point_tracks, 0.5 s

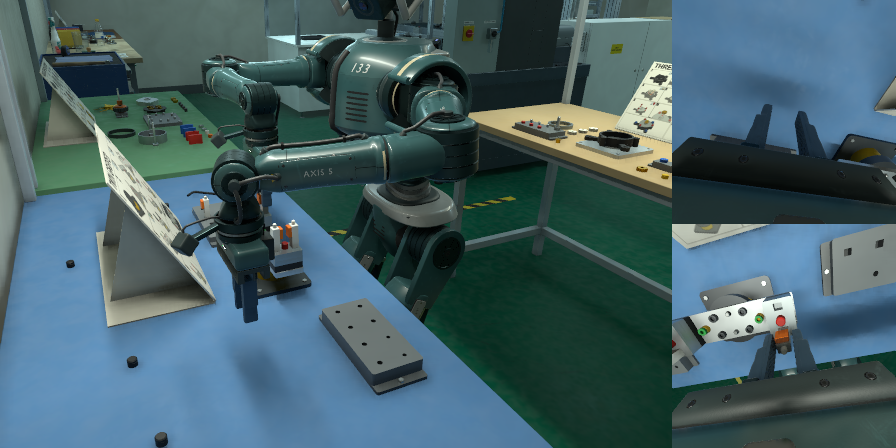R -152 -55 1122, -1 91 42, -43 -38 82, 23. L -136 125 800, 0 91 41, -44 -37 82, 32. Base. Camera 556, 1 -91 -42
0: (260.2, 142.0, 1.072)
1: (266.4, 200.6, 1.104)
2: (259.9, 193.7, 1.139)
10: (239.4, 234.1, 0.751)
11: (239.9, 297.3, 0.822)
12: (250.4, 314.6, 0.779)
base: (0.000, 0.000, 0.000)

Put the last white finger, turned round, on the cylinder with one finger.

0: (258.6, 125.1, 1.059)
1: (264.9, 184.9, 1.091)
2: (258.3, 178.4, 1.126)
10: (239.4, 234.1, 0.751)
11: (239.9, 297.3, 0.822)
12: (250.3, 314.6, 0.779)
